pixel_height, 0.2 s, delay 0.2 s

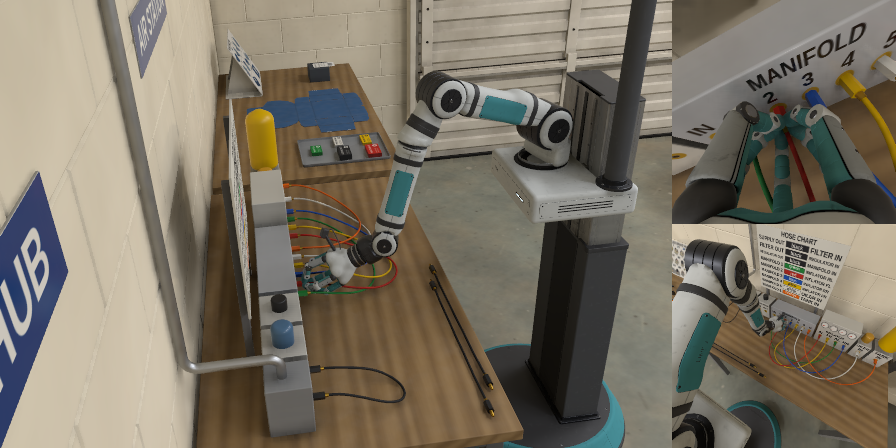R -135 1056 1554, -87 50 2, 48 83 27, 6, tips 0 -10 140, 11 -4 143, 9 7 142, -9 7 142, -10 -4 143. Base. Camera 1118, -3 49 87, 100 5 0

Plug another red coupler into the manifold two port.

R306281063500500502494t500500499i488504490m490492491r509492491l511504490 B500500500
